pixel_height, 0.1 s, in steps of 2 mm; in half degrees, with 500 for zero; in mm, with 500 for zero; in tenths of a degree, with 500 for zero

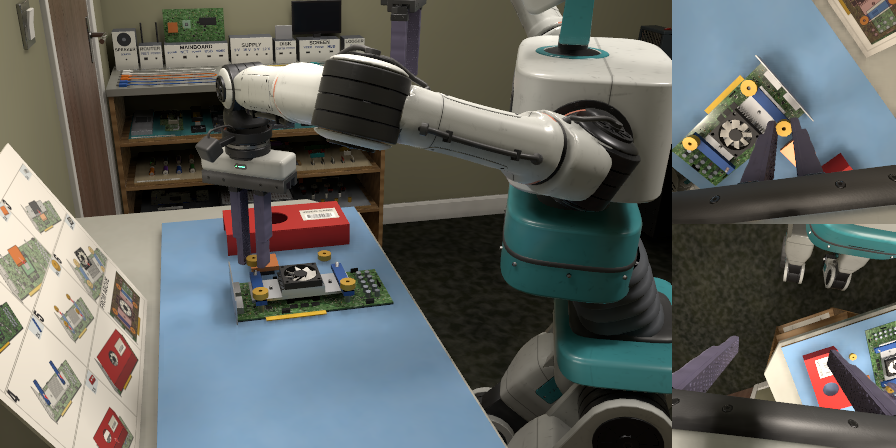R 123 267 1227, 0 100 0, -26 0 -97, 128. L -123 472 920, 0 100 0, -94 0 35, 20. Base. Camera 1393, 0 41 91, 100 0 0

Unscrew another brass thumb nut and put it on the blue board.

R404075563 L250248466500513500492 B500500500
